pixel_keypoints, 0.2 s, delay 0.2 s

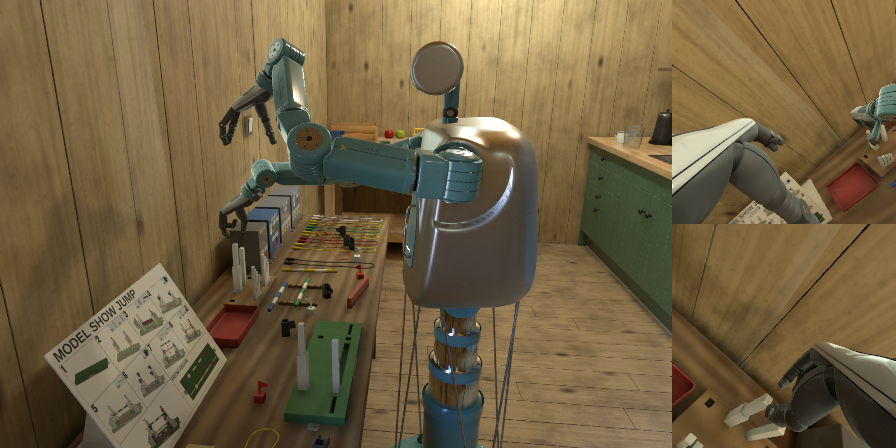R -320 35 1605, 2 95 30, -99 -3 14, 15, tips 15 26 124, 15 68 125, 6 44 74. L -216 -211 1277, 1 95 30, 99 3 -14, 96, tips 15 12 123, 21 -106 124, 4 -106 125. Base. Camera 725, -1 -95 -30

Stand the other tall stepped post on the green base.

R395462501404517501391517501t500501500i500499500m500500500 L410299500
